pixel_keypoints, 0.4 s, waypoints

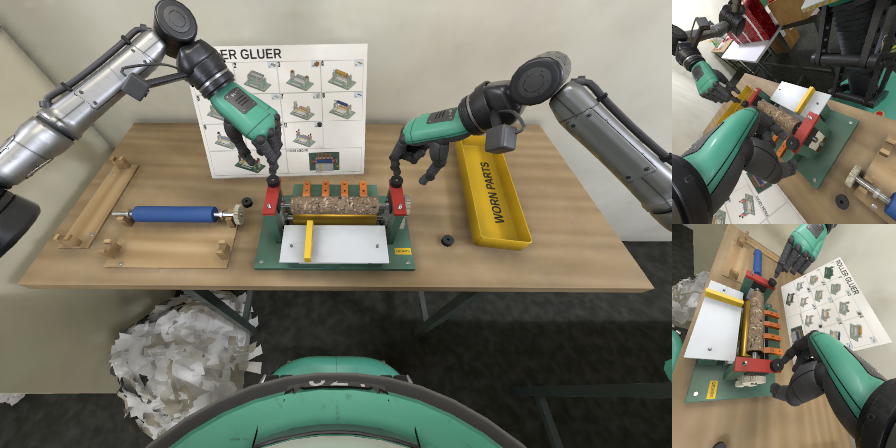R 142 -95 483, -1 55 83, -89 -38 24, 21, tips 15 22 125, 15 72 126, 6 44 74, -10 40 66, -21 39 59. L -144 -115 490, -1 55 84, -89 -39 25, 21, tips 15 -21 124, 15 -72 126, 7 -43 74, -10 -40 66, -22 -39 59. Base. Head 0 50. Camera 1300, 0 -55 -83

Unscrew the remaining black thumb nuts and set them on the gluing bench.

R575352560568436549552425548t500500500i500500500m500499500r500500500l500500500 L419350544426422538444435532t500500500i500500500m500500500r500500500l500500500 B500500500
